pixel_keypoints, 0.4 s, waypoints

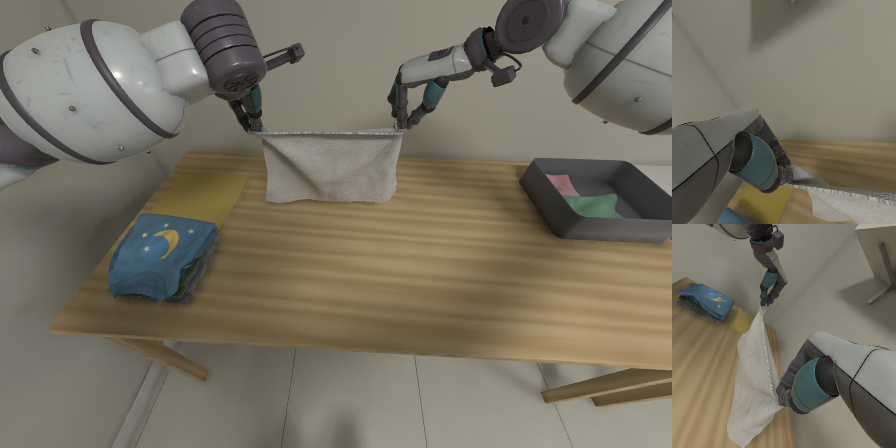R 156 -234 574, -10 47 88, -88 -45 14, 0, tips 16 49 153, 26 59 153, 5 68 155. L -189 -230 576, 0 43 90, 55 75 -36, 0, tips 22 -46 153, 25 -66 155, 6 -61 155. Base. Head 0 49. Camera 1395, 0 -66 -75

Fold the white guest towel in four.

R589266499571348500563343500t508530488i503485493m502488494 L398272500419352500415344500t503470488i504520491m501509495 B500500500
